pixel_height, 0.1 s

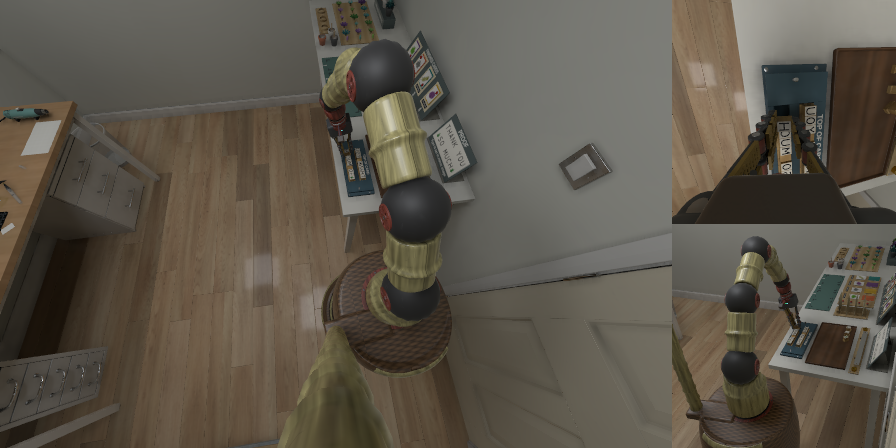R 49 811 675, 22 97 4, 97 -23 13, 21. Base. Camera 869, 0 93 37, 100 0 0

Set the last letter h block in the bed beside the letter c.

R346150052500500500490 B500500500
